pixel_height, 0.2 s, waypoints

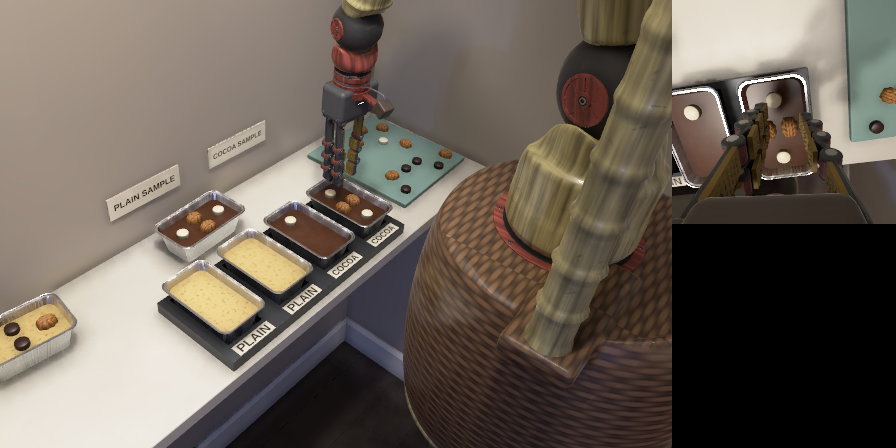R 59 689 990, -1 100 0, 71 1 70, 34. Base. Camera 796, 4 64 77, 100 -7 0

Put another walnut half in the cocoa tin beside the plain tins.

R365160097500517499500 B500500500
